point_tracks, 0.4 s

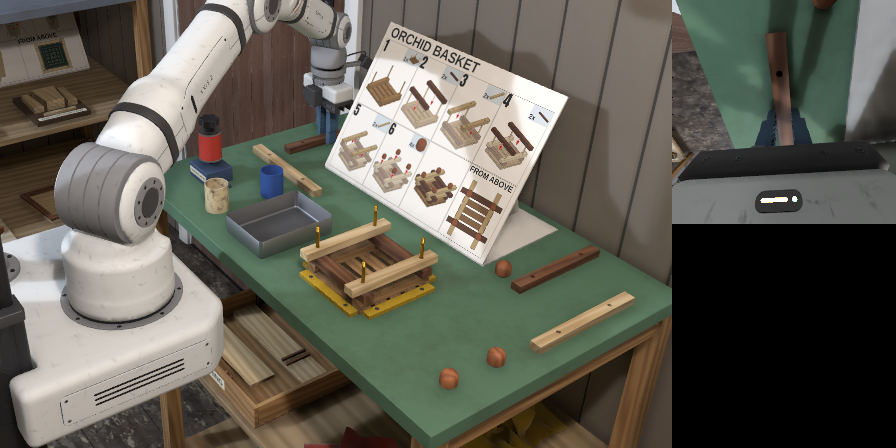R -19 -182 1842, -3 85 52, 58 44 -69, 19. Base. Camera 828, 3 -85 -53
0: (327.3, 79.2, 1.780)
1: (320.4, 130.7, 1.855)
2: (331.3, 137.7, 1.829)
base: (0.000, 0.000, 0.000)

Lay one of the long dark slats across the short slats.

0: (327.5, 58.4, 1.756)
1: (323.1, 113.0, 1.826)
2: (328.9, 116.6, 1.812)
